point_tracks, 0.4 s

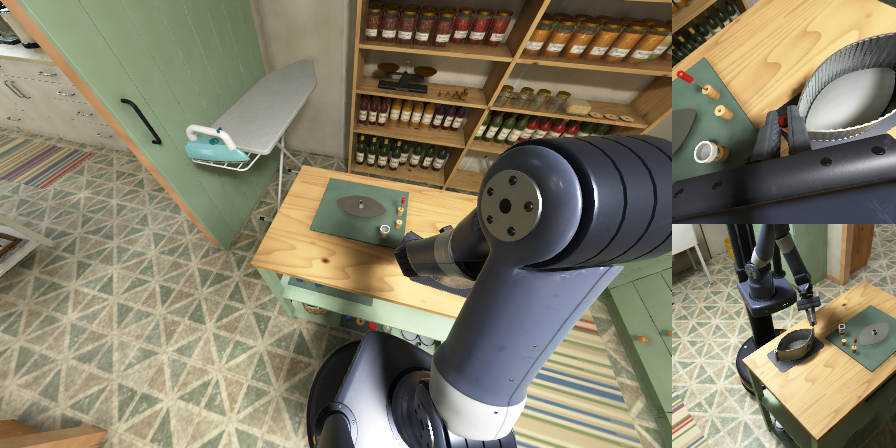R 284 64 694, 50 -6 86, 74 54 -39, 11. Base. Camera 1524, 0 -59 -81
0: (420.1, 250.0, 0.590)
1: (422.2, 240.8, 0.700)
2: (431.2, 246.5, 0.688)
base: (0.000, 0.000, 0.000)

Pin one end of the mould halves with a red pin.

0: (418.9, 251.5, 0.599)
1: (422.7, 243.2, 0.707)
2: (428.5, 246.9, 0.699)
